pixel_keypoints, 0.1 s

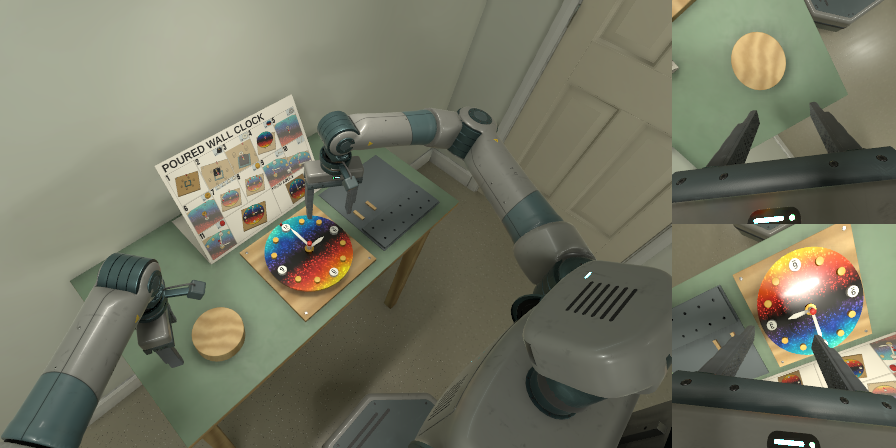R -18 -35 1048, -9 58 81, -97 14 -20, 90. L -326 232 820, -8 58 81, 36 78 -52, 80. Base. Camera 980, 8 -58 -81

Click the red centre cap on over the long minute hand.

R500424502518470499475473506 L320636500 B500500500
